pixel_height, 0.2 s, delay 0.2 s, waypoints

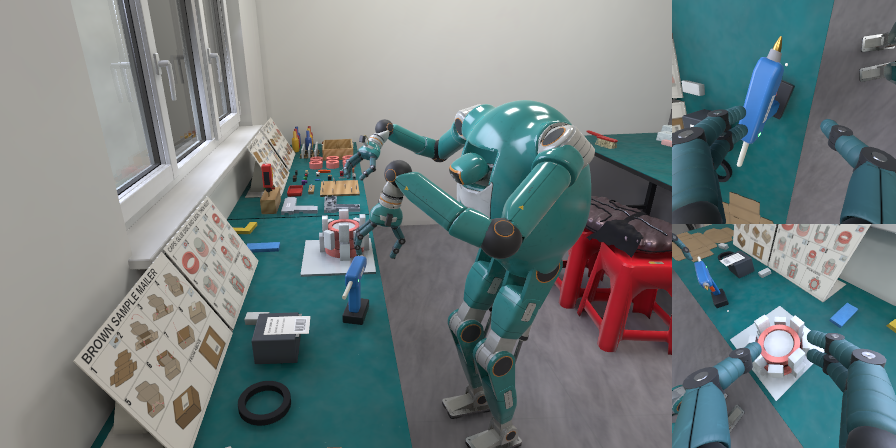R 52 484 1618, -52 60 -60, -76 -1 65, 50, tips 0 -34 146, 12 33 146, -12 33 146. L 90 562 1130, -24 97 6, 97 24 7, 82, tips 0 50 145, 12 -49 146, -12 -49 147. Base. Camera 761, -2 39 92, 100 4 0

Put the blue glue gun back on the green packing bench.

R354174277500498500500t500499500i500499500m500501500 L361249211489533474499t500500500i500500500m500499500 B500500500
